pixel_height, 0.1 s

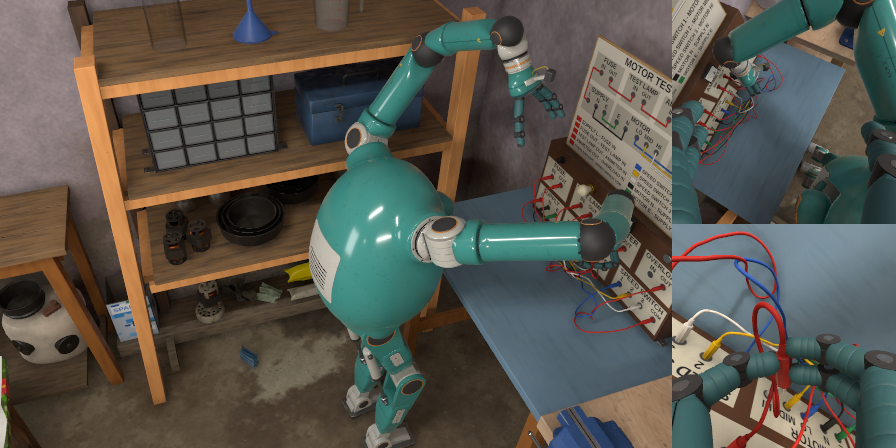R 728 1185 1169, -2 100 0, -87 -1 49, 4, tips 0 -12 129, 12 9 130, -12 11 130. L 483 737 1198, 42 85 -32, -74 11 -67, 126, tips 0 75 145, 12 -74 147, -12 -74 147. Base. Camera 1350, 0 66 75, 100 0 0

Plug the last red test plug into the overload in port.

R606273178505535495496t500515490i500487492m500487493 L538125612500500500500 B500500500
